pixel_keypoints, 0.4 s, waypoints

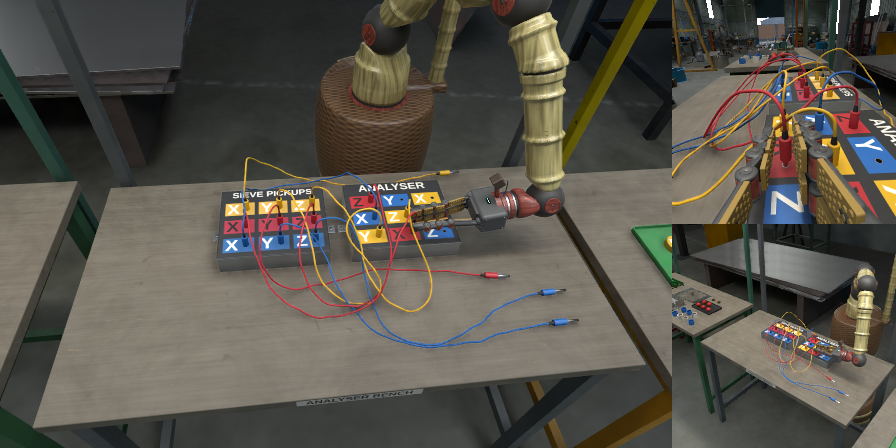R 189 -7 972, -98 18 4, -11 -74 66, 19. Base. Camera 809, 3 -66 -75

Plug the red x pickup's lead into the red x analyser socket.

R634476492584500492580480492 B500500500
